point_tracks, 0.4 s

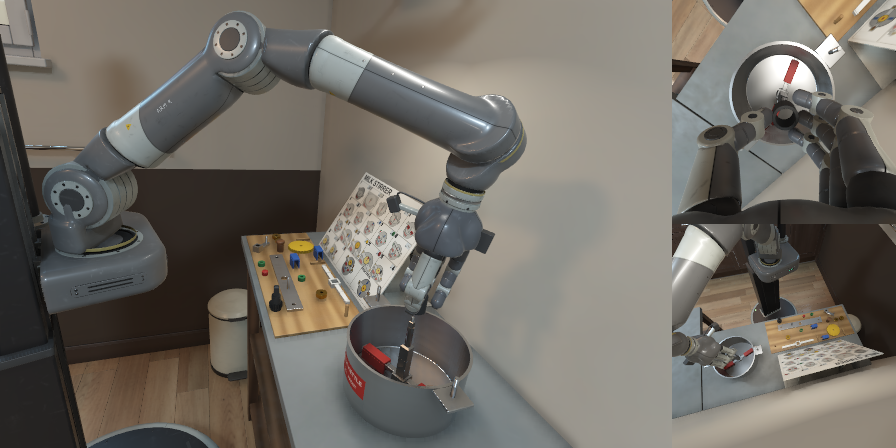R 142 120 609, -22 86 46, 50 -31 81, 31, tips 0 -26 176, 30 19 176, 0 28 179, -30 18 177. Camera 525, 9 -93 -36
0: (443.5, 233.8, 0.554)
1: (413.5, 300.8, 0.589)
2: (422.9, 286.8, 0.630)
3: (0.000, -0.026, 0.176)
4: (0.030, 0.019, 0.176)
5: (0.000, 0.028, 0.179)
6: (-0.030, 0.018, 0.177)

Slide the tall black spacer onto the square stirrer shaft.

0: (437.7, 253.4, 0.568)
1: (410.9, 315.7, 0.609)
2: (418.1, 305.4, 0.638)
3: (0.000, -0.020, 0.174)
5: (0.000, 0.017, 0.176)
